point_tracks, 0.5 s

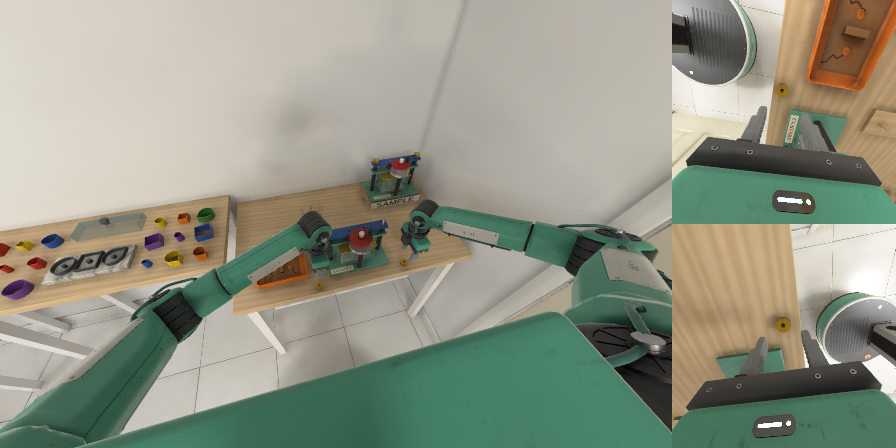R 273 108 845, 0 67 75, 26 72 -64, 50. L -57 149 751, 0 67 75, -25 -72 64, 50. Base. Camera 1586, 0 -66 -75
0: (416.0, 231.4, 0.755)
1: (403.1, 244.4, 0.867)
2: (411.9, 259.4, 0.822)
10: (315.9, 246.5, 0.661)
11: (316.0, 258.9, 0.773)
12: (320.3, 276.6, 0.728)
base: (0.000, 0.000, 0.000)

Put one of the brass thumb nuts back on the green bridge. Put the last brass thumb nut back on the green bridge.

10: (315.2, 256.8, 0.689)
11: (315.5, 267.4, 0.801)
12: (319.5, 284.9, 0.756)
